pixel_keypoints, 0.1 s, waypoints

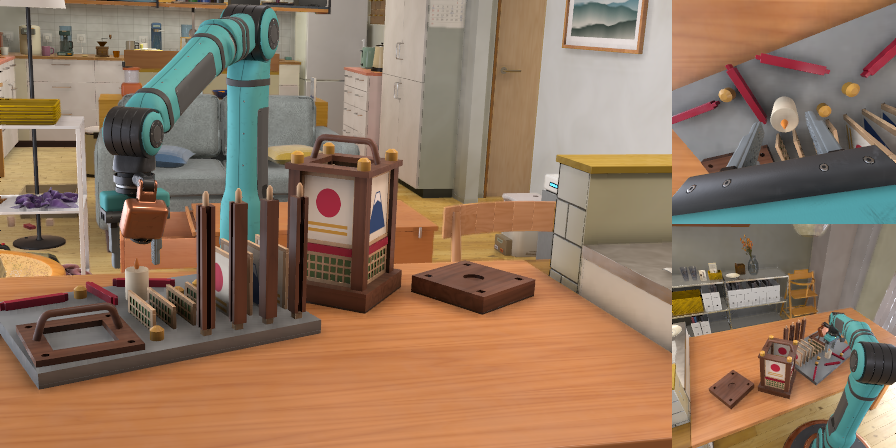R -351 61 1482, -4 97 23, 89 -8 45, 59. Camera 519, 3 -97 -24

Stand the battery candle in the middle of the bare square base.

R300479505279581505324573505
